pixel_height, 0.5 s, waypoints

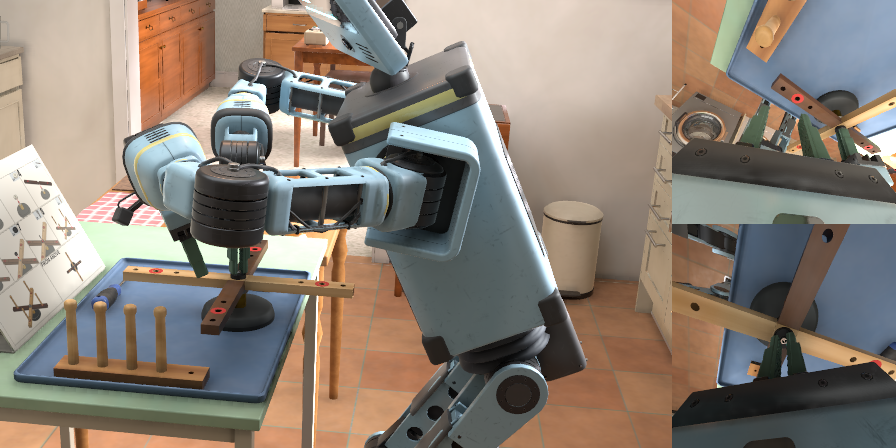R -161 651 1683, -1 100 0, -89 -1 -46, 9. L -209 571 1481, 32 94 11, -32 -1 95, 42. Base. Camera 759, 1 32 95, 100 -4 0

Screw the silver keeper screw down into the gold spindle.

R237265109500500500516 L197263189 B500500500
